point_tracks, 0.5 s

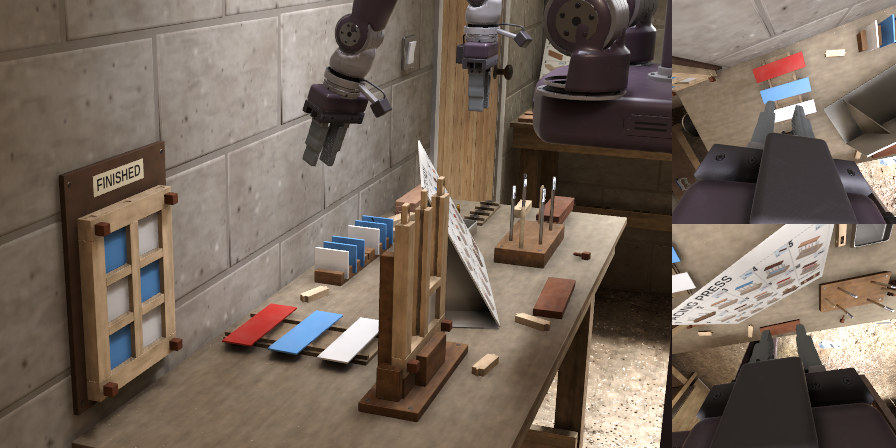R 283 -239 2086, -1 96 27, 37 -25 89, 34. L -28 -114 1784, -30 87 40, 75 -4 66, 27. Base. Camera 710, 1 -96 -27
0: (480.4, 41.5, 2.054)
1: (474.2, 104.6, 2.062)
2: (481.0, 100.6, 2.111)
10: (339.6, 90.6, 1.736)
11: (328.9, 155.6, 1.799)
12: (307.7, 155.6, 1.768)
base: (0.000, 0.000, 0.000)

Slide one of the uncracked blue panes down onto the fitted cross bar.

0: (479.9, 41.4, 2.055)
1: (473.9, 104.5, 2.063)
2: (480.7, 100.5, 2.111)
10: (328.6, 130.1, 1.862)
11: (330.4, 192.1, 1.919)
12: (318.6, 198.0, 1.878)
